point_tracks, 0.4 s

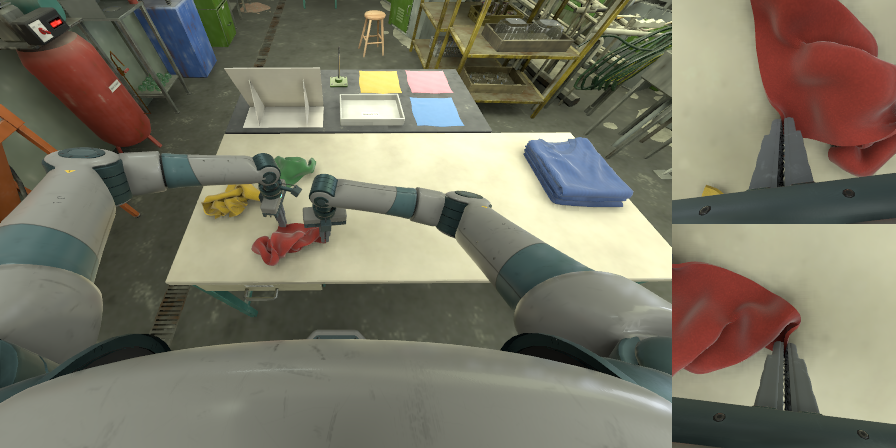R -40 50 805, -4 53 85, 99 -9 10, 3. L -199 -5 839, 0 57 82, -11 82 -57, 3. Base. Head 0 58. Camera 1557, 0 -53 -85
0: (323.7, 218.9, 0.703)
1: (320.6, 237.4, 0.804)
2: (327.1, 236.7, 0.806)
10: (274.9, 200.9, 0.740)
11: (281.1, 224.3, 0.832)
12: (282.5, 219.3, 0.845)
base: (0.000, 0.000, 0.000)
head: (-0.002, 1.011)

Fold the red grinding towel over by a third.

0: (324.0, 210.2, 0.670)
1: (322.0, 231.5, 0.769)
2: (328.8, 229.1, 0.774)
10: (270.7, 194.3, 0.703)
11: (278.0, 218.9, 0.797)
12: (279.5, 213.4, 0.810)
